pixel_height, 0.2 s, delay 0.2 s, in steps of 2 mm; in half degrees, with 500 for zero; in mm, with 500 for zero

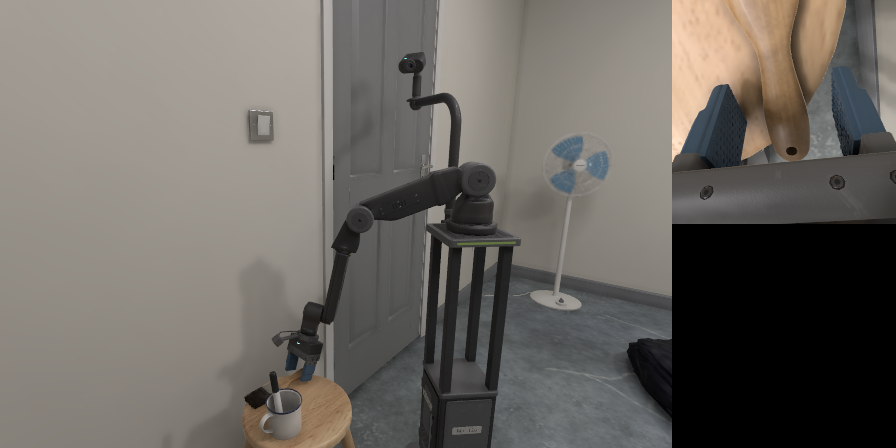R -114 680 968, -24 94 -24, -71 0 71, 62. Camera 1148, 0 22 97, 100 0 0

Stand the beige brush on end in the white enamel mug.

R298370234500500500458
